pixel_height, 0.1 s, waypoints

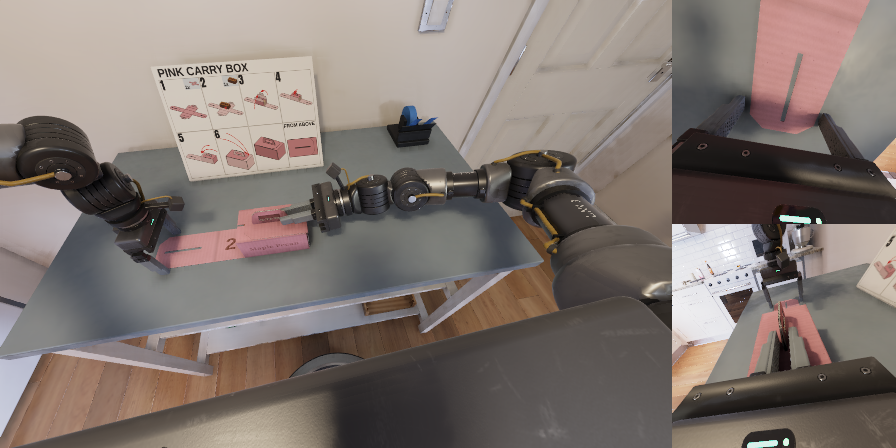R -117 426 339, -97 17 -17, -17 0 99, 15. L -409 497 291, 0 100 0, 16 0 -99, 104. Camera 509, 0 80 60, 100 0 0

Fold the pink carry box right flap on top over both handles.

R285215081500501499500 L168249010500501499501
